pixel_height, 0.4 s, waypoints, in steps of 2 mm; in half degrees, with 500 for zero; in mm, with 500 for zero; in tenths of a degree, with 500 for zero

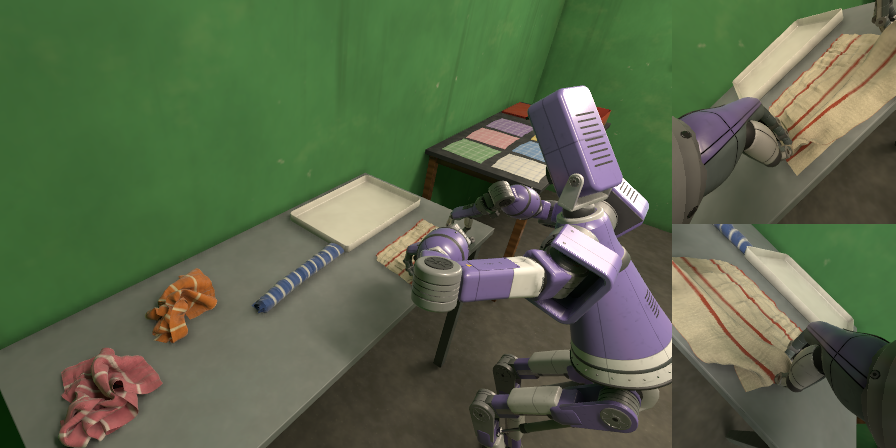R 481 827 1190, 0 100 0, -90 0 44, 5, tips 15 37 124, 21 58 125, 4 57 125, -13 56 122. L 297 810 959, 0 100 0, 56 0 -83, 0, tips 15 -43 122, 21 -56 125, 4 -54 124, -12 -52 122. Base. Camera 1702, 3 56 83, 100 -5 0

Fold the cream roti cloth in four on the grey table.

R456234437500500500509t500495500i500503500m500504501r500505500 L417270445500500500512t500511502i500495500m500494501r500491500 B500500500
